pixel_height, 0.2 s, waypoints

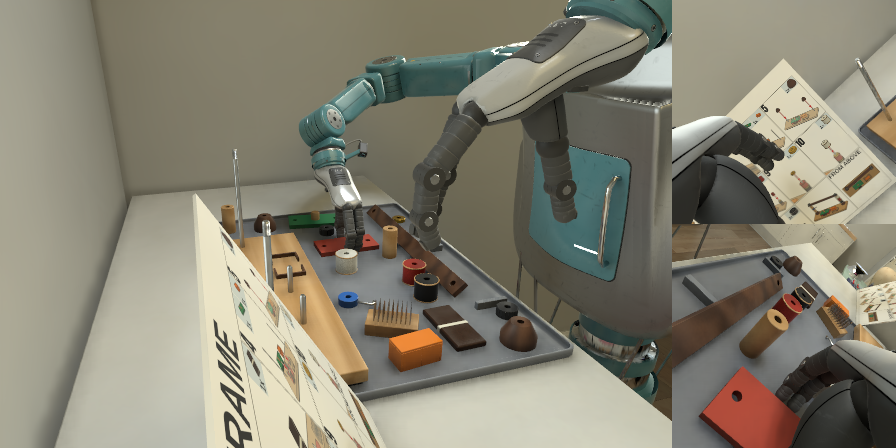R 17 365 835, 0 100 0, 30 0 -96, 55, tips 15 11 124, 21 81 125, 4 81 125. L 118 128 335, 0 100 0, 96 0 28, 96, tips 15 12 123, 21 -106 124, 4 -106 125. Base. Camera 384, 0 37 93, 100 1 0

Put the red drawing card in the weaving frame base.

R346240017501500500485t500507499i500496500m500497500 L496215257 B500500500
